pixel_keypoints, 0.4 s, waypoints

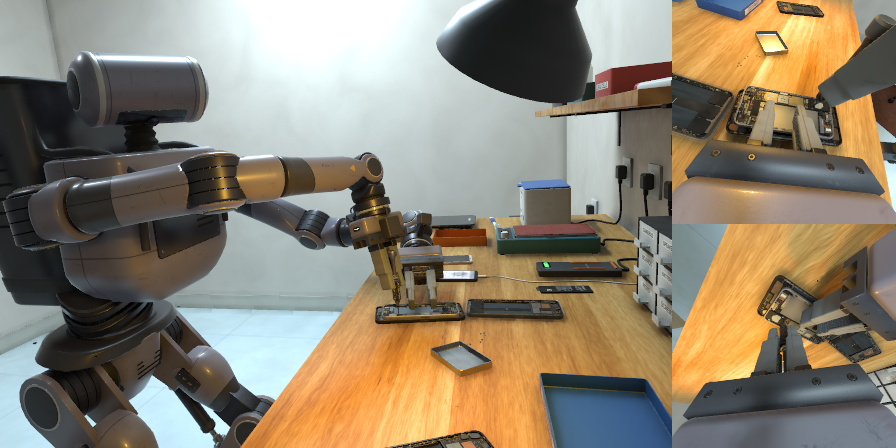R 103 105 871, 26 96 -7, 79 -17 58, 13. L 161 141 893, -6 64 -76, -99 7 14, 28. Camera 339, -9 -98 -18

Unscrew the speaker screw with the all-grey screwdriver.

R531497472553591492554585495 L580549501572617502597615502
